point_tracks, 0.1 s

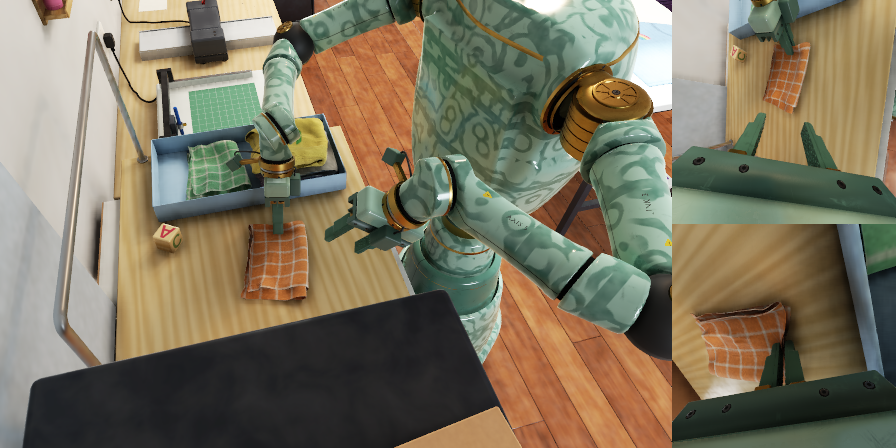R -119 5 1013, -4 87 49, -10 -49 87, 5. L 17 26 798, -60 37 71, 80 34 50, 50. Base. Camera 795, 1 -64 -76
0: (276.1, 171.7, 0.954)
1: (277.1, 228.6, 1.002)
2: (277.1, 222.5, 1.024)
10: (396.4, 210.4, 0.713)
11: (362.3, 245.7, 0.816)
12: (328.1, 231.6, 0.781)
base: (0.000, 0.000, 0.000)

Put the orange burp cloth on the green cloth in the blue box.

0: (275.8, 171.1, 0.950)
1: (276.7, 228.5, 0.997)
2: (276.8, 222.0, 1.020)
10: (396.2, 210.8, 0.713)
11: (362.2, 246.0, 0.816)
12: (327.9, 232.0, 0.781)
